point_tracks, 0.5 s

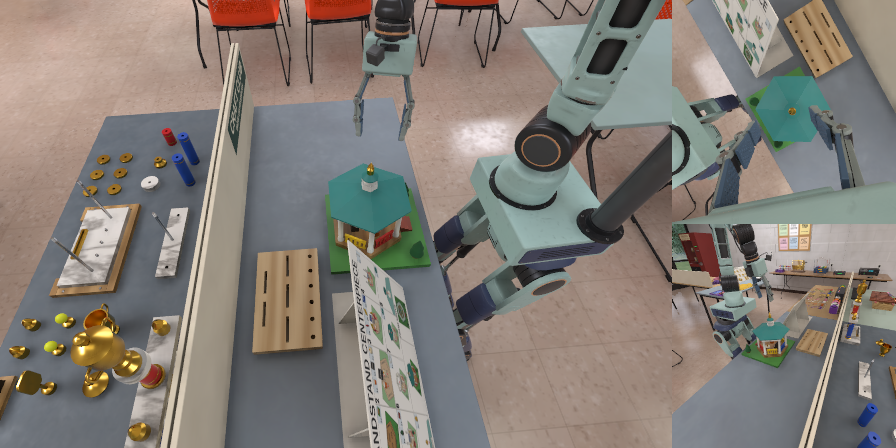R 98 -207 775, -3 77 63, -98 -14 12, 80. Base. Camera 1659, -2 -58 -82
0: (386.6, 69.8, 0.699)
1: (403.1, 130.0, 0.769)
2: (357.0, 125.2, 0.781)
base: (0.000, 0.000, 0.000)

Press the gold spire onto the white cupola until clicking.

done
